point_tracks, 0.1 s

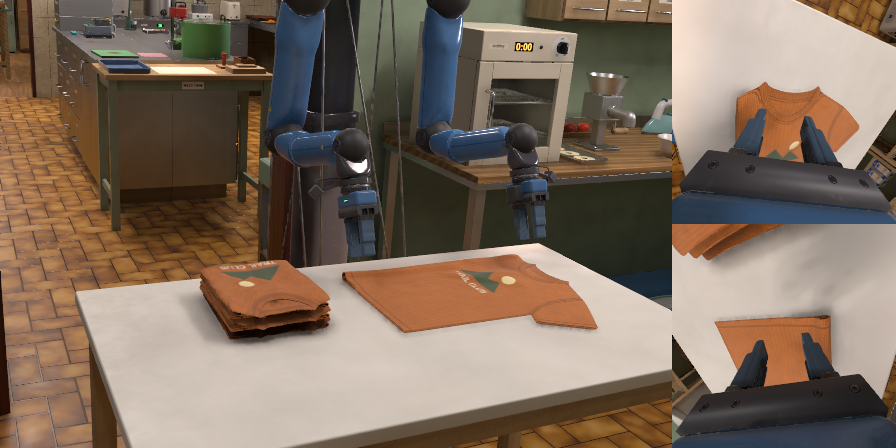R 54 56 1675, 10 99 -3, -41 7 91, 49. L 457 23 1860, 10 99 -4, 41 -7 -91, 49. Base. Camera 642, 6 -95 -30
0: (355.1, 193.2, 1.679)
1: (368.1, 249.1, 1.643)
2: (353.6, 250.4, 1.706)
10: (524.7, 181.8, 1.864)
11: (539.8, 231.8, 1.828)
12: (521.0, 233.7, 1.891)
base: (0.000, 0.000, 0.000)

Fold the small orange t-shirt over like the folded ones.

0: (366.8, 197.1, 1.633)
1: (377.6, 256.7, 1.610)
2: (361.5, 253.6, 1.675)
10: (539.3, 185.4, 1.816)
11: (551.0, 238.8, 1.793)
12: (530.5, 236.6, 1.858)
